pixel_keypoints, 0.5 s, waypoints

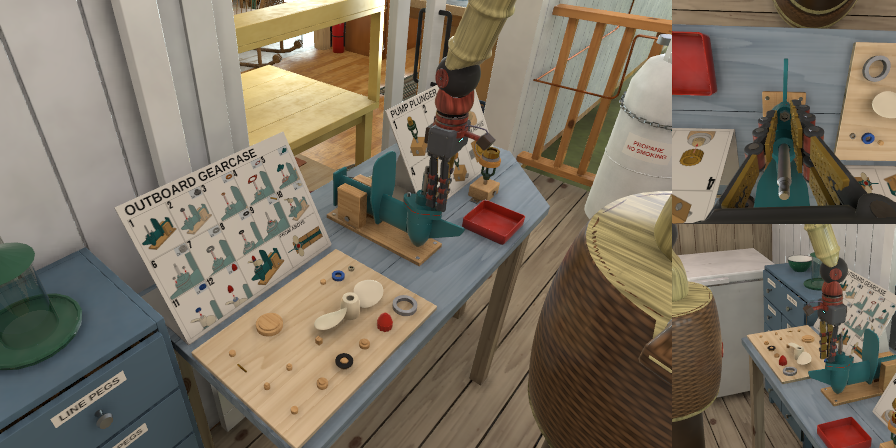R 231 -58 1074, 0 81 59, -61 47 -63, 18. Base. Camera 764, 0 -80 -60

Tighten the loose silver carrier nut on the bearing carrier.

R610385496598452498608465494 B500500500
